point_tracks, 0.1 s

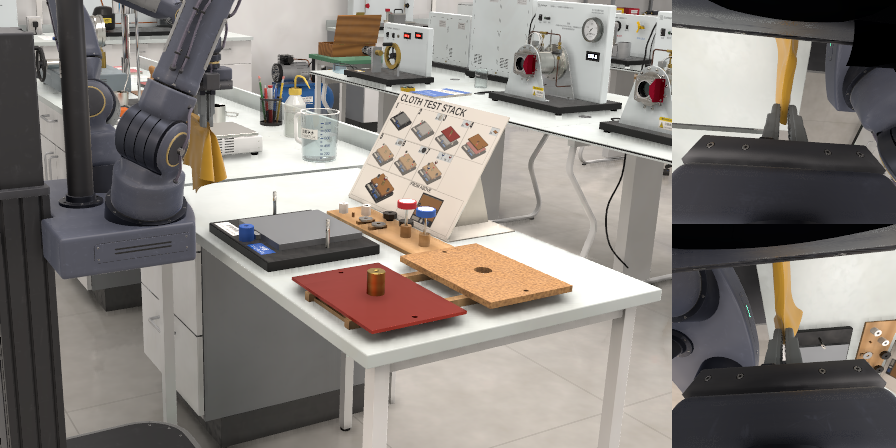R -292 -231 2045, -2 96 29, 87 -12 48, 4. L -342 -259 2131, -2 96 28, -87 12 -48, 10. Base. Camera 593, 2 -96 -28
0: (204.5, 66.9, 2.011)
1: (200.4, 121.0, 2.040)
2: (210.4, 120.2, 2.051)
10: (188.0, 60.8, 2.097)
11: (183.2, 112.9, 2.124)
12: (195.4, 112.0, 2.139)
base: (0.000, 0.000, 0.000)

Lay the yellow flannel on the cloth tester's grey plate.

0: (204.8, 67.0, 2.011)
1: (201.5, 120.9, 2.041)
2: (209.8, 120.3, 2.051)
10: (188.3, 60.9, 2.098)
11: (184.4, 112.9, 2.126)
12: (194.6, 112.2, 2.138)
base: (0.001, -0.052, -0.001)
